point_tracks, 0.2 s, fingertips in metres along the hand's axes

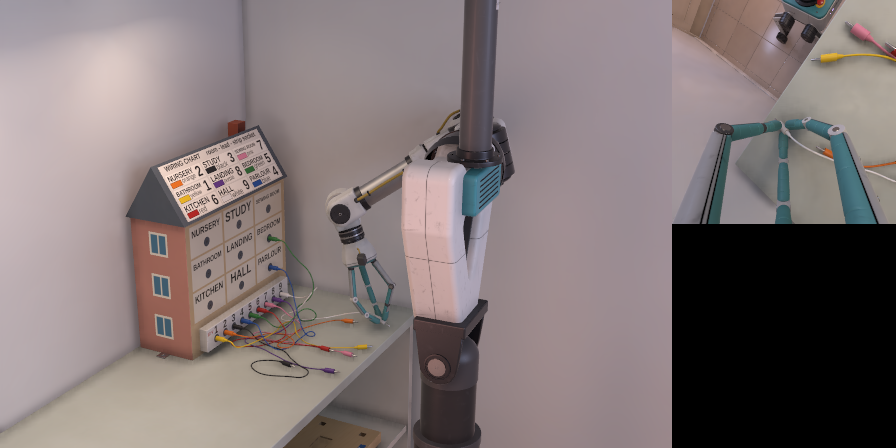R 106 227 2336, 31 93 18, -86 20 46, 8, tips 0 -11 198, 9 4 199, -10 5 199. Base. Camera 1011, -1 -94 -33
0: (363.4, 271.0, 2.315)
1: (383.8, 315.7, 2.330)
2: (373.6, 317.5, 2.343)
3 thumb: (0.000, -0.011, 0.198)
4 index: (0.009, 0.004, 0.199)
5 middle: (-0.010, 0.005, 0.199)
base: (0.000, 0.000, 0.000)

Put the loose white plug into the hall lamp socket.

0: (363.9, 267.8, 2.311)
1: (382.8, 312.8, 2.328)
2: (375.6, 314.1, 2.337)
3 thumb: (0.000, -0.004, 0.196)
4 index: (-0.006, -0.002, 0.193)
5 middle: (0.004, -0.002, 0.194)
